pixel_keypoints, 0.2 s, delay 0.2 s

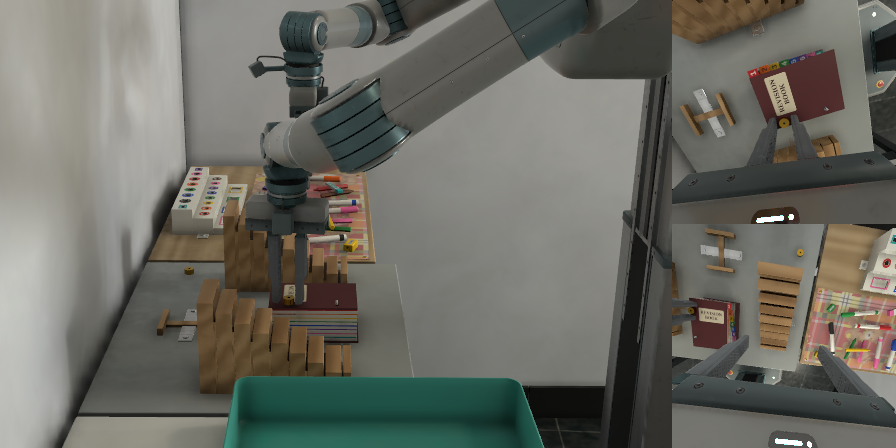R -60 -98 1862, -1 94 34, 0 -34 94, 128. L -79 117 1657, -1 94 34, 99 6 -15, 27. Base. Camera 760, 1 -94 -34

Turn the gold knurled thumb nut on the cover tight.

R467327500 L451503500460597513443611488
